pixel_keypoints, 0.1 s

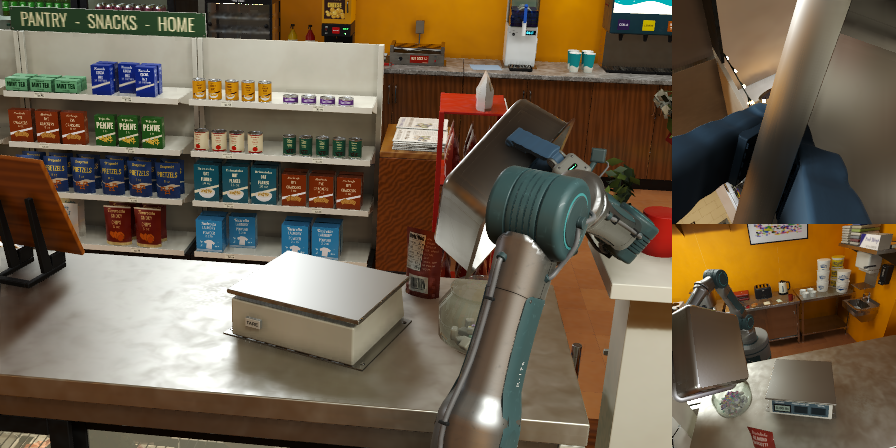R 298 -146 1500, -67 -65 36, 9 41 91, 2. Camera 812, 2 -94 -34

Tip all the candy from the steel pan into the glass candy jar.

R726437501673366501672373498
